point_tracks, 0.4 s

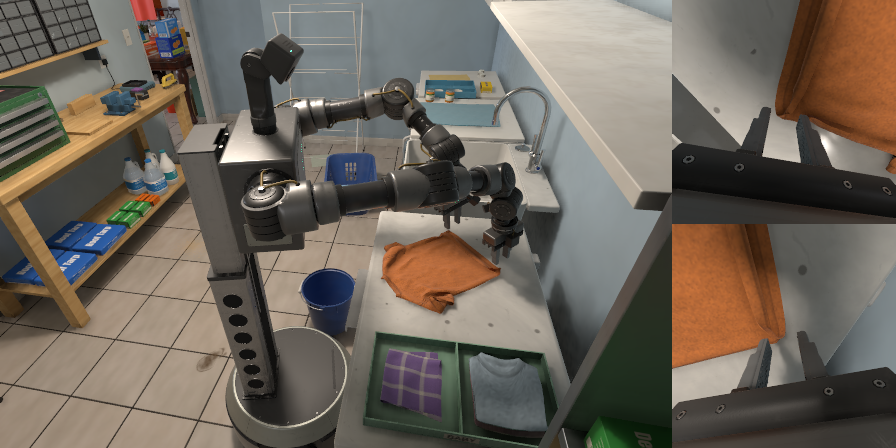R 497 99 1197, 19 75 63, 86 -44 26, 33. L 395 -6 1348, 19 75 63, -86 44 -26, 33. Base. Camera 1713, -4 -81 -58
0: (502.7, 226.2, 1.121)
1: (493.1, 259.9, 1.190)
2: (506.2, 251.9, 1.203)
10: (451.0, 193.2, 1.272)
11: (445.1, 224.8, 1.342)
12: (457.3, 218.0, 1.355)
base: (0.000, 0.000, 0.000)

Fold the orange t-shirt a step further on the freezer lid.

0: (502.9, 213.6, 1.094)
1: (490.6, 248.9, 1.163)
2: (507.9, 241.8, 1.173)
10: (453.3, 182.2, 1.248)
11: (444.8, 214.8, 1.319)
12: (461.0, 209.2, 1.326)
base: (0.000, 0.000, 0.001)
